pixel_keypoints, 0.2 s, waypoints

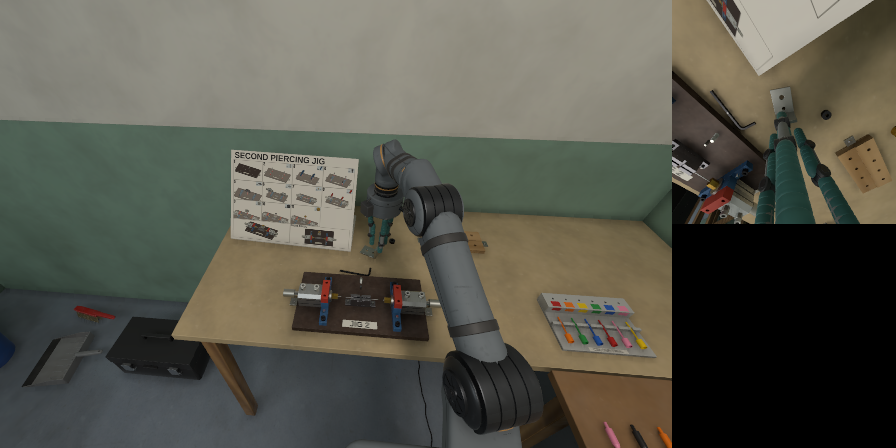R 135 61 923, 0 76 65, -3 -65 76, 31. Base. Camera 715, 0 -75 -66

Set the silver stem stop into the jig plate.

R546488516543538519542524511 B500500500
